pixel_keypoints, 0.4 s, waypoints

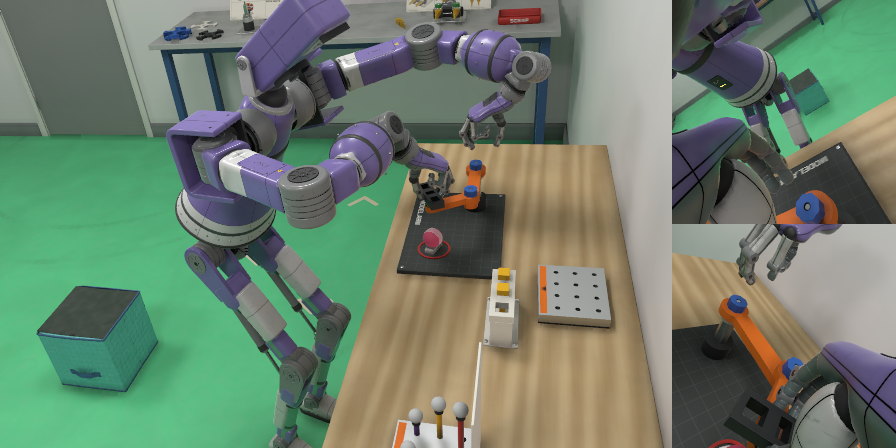R 220 -71 1507, 12 81 57, 96 -24 14, 26, tips 15 26 124, 24 67 125, 6 67 125, -10 43 56. L 370 -204 1619, 12 83 55, 98 -3 -17, 44, tips 15 -17 124, 24 -77 125, 6 -77 125, -10 -40 66. Base. Camera 970, -12 -83 -55

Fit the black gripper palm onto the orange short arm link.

R591387502587457502599453501t503526491i498487496m500488495r500500500 L646310500657376500634378500t500500500i499500500m500500500r500500500 B500500500
